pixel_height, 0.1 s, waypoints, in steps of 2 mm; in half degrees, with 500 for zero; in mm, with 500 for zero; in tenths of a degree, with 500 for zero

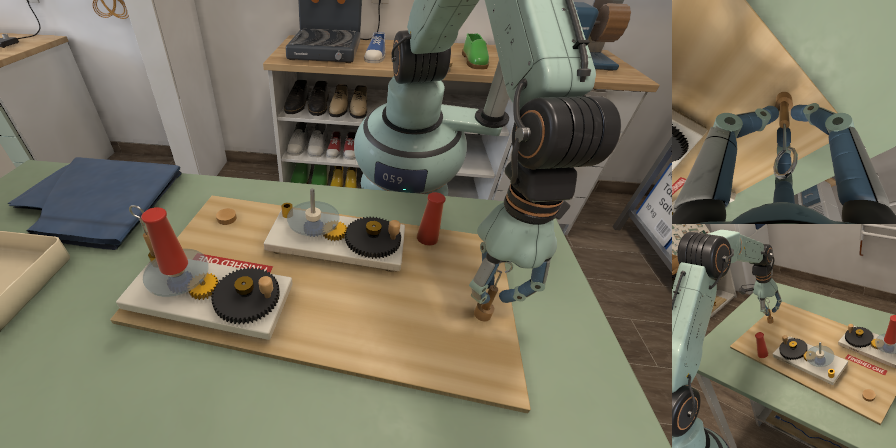R 239 424 353, 0 100 -1, 7 -1 -100, 19, tips 0 -16 147, 15 9 147, -17 9 146. Base. Camera 1318, 1 65 76, 100 -1 0

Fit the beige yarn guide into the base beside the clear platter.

R492288447500501500489t500507500i495496500m505497500 B500500500
